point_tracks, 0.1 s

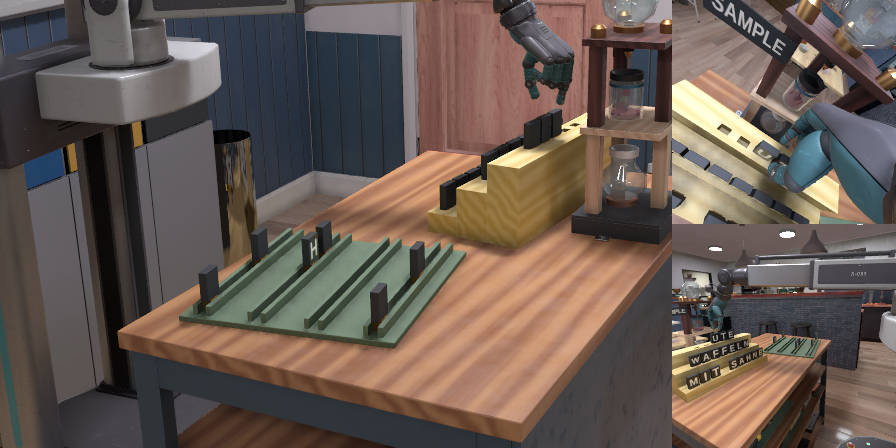R 371 -227 1959, 0 89 45, 81 27 -52, 15, tips 15 23 122, 15 72 123, 6 36 85, -8 31 77, -18 31 68. Camera 664, -5 -94 -33
0: (553.4, 26.9, 1.905)
1: (538.0, 91.4, 1.969)
2: (556.3, 95.6, 1.950)
3: (0.015, 0.023, 0.122)
4: (0.015, 0.072, 0.123)
5: (0.006, 0.036, 0.085)
6: (-0.008, 0.031, 0.077)
7: (-0.018, 0.031, 0.068)

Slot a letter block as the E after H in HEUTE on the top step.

0: (533.8, 28.7, 1.887)
1: (518.3, 93.8, 1.950)
2: (537.5, 98.1, 1.932)
5: (0.006, 0.036, 0.086)
6: (-0.008, 0.031, 0.078)
7: (-0.018, 0.031, 0.069)
